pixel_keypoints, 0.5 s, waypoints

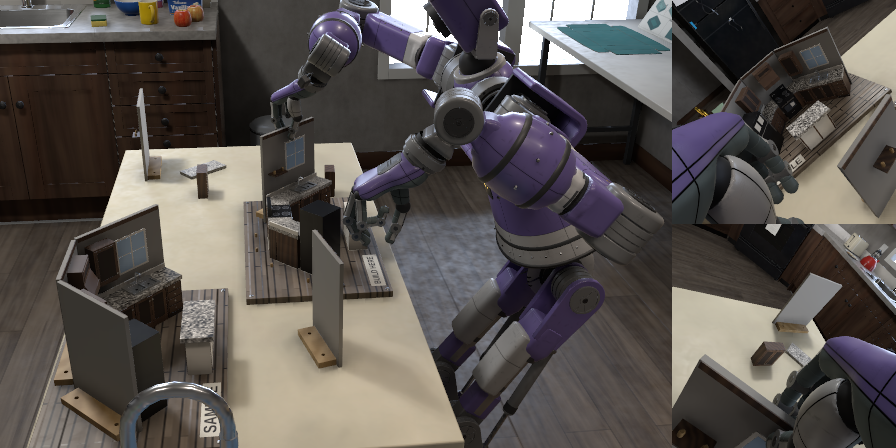R -110 -204 1790, -1 88 47, -80 -29 52, 1, tips 15 37 124, 24 54 125, 5 53 125, -10 38 59. L 63 16 1195, -1 90 45, 100 3 -4, 21, tips 15 -29 124, 24 -65 125, 6 -64 125, -10 -40 66. Base. Camera 831, 1 -90 -44

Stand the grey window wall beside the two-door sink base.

R451295499454372500449369498t502521491i497490496m500490495r500500500 L543404500t500500500i500500500m500500500r500500500 B500500500
